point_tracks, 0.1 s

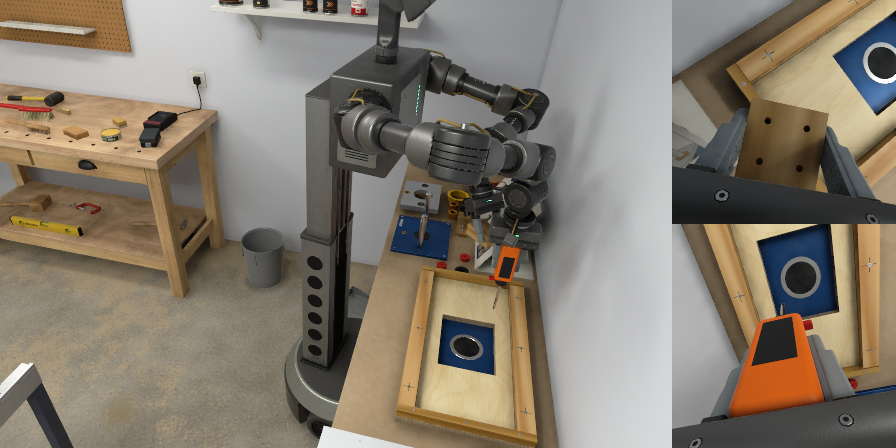R 417 98 1213, -1 81 59, -97 -16 19, 42. L 463 34 1489, 21 97 13, -89 24 -40, 60. Base. Camera 1064, 2 -82 -56
0: (516.0, 223.7, 1.141)
1: (517.9, 265.3, 1.207)
2: (491.8, 260.9, 1.219)
10: (482.0, 195.4, 1.474)
11: (478.7, 237.7, 1.473)
12: (498.8, 231.0, 1.504)
base: (0.000, 0.000, 0.000)

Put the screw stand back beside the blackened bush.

0: (515.8, 223.3, 1.141)
1: (515.6, 264.5, 1.207)
2: (493.7, 260.9, 1.217)
10: (487.1, 174.9, 1.493)
11: (484.1, 216.2, 1.496)
12: (502.1, 211.1, 1.521)
